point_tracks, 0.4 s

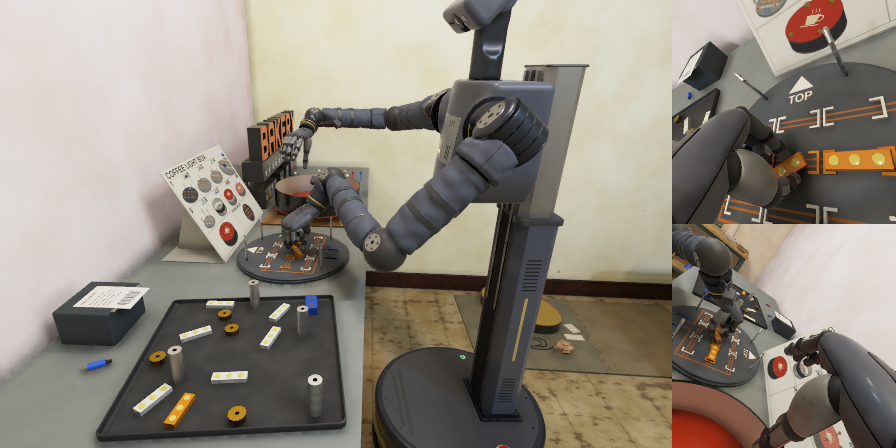R -128 -213 1327, -15 99 -5, -30 -9 -95, 96, tips 15 -12 123, 21 106 124, 4 106 125, -13 107 122, -28 104 102. L -116 68 1105, -2 93 37, 93 -11 34, 6, tips 15 -31 124, 15 -61 125, 6 -44 72, -10 -40 65, -21 -39 58. Base. Camera 504, 0 -93 -37
0: (303.1, 127.0, 1.333)
1: (304.1, 165.0, 1.382)
2: (290.8, 156.8, 1.272)
3: (0.015, -0.012, 0.123)
4: (0.021, 0.106, 0.124)
5: (0.004, 0.106, 0.125)
6: (-0.013, 0.107, 0.122)
7: (-0.028, 0.104, 0.102)
10: (293.7, 207.2, 1.060)
11: (298.9, 246.2, 1.109)
12: (290.2, 247.4, 1.100)
13: (0.015, -0.031, 0.124)
14: (0.015, -0.061, 0.125)
15: (0.006, -0.044, 0.072)
16: (-0.010, -0.040, 0.065)
17: (-0.021, -0.039, 0.058)
base: (0.000, 0.000, 0.000)

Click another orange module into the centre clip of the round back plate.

0: (303.1, 127.0, 1.333)
1: (304.0, 165.0, 1.382)
2: (290.7, 156.8, 1.272)
10: (292.7, 203.2, 1.060)
11: (297.1, 242.8, 1.106)
12: (290.1, 243.2, 1.102)
13: (0.016, -0.044, 0.121)
14: (0.017, -0.051, 0.122)
15: (0.006, -0.044, 0.068)
16: (-0.010, -0.040, 0.061)
17: (-0.020, -0.039, 0.055)
